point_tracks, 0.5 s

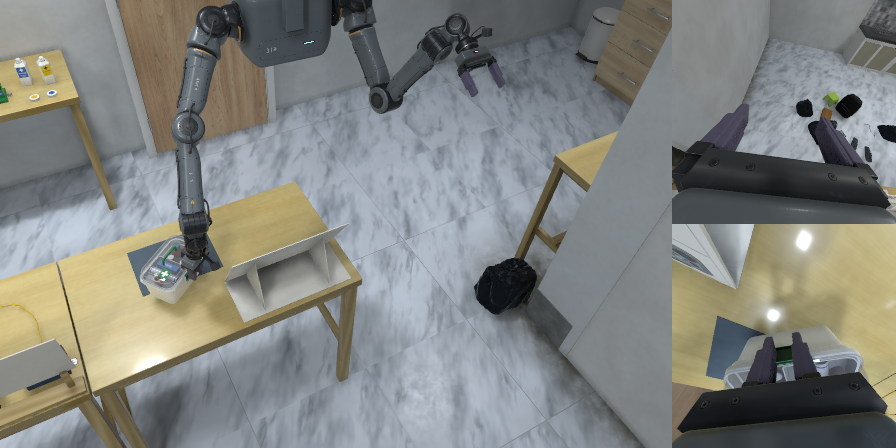R -484 168 1932, -19 60 77, -40 67 -62, 25. L 455 -411 1689, 40 91 -13, -87 34 -35, 94. Base. Camera 2465, 3 -67 -74
0: (194.3, 252.2, 1.840)
1: (197.9, 267.2, 1.946)
2: (190.7, 276.6, 1.918)
10: (468.9, 51.6, 1.705)
11: (471.3, 91.1, 1.670)
12: (500.9, 81.4, 1.709)
base: (0.000, 0.000, 0.000)

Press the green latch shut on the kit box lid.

0: (193.9, 249.7, 1.830)
1: (197.5, 264.9, 1.937)
2: (190.2, 274.3, 1.909)
10: (468.9, 51.6, 1.705)
11: (471.2, 91.1, 1.670)
12: (500.8, 81.4, 1.710)
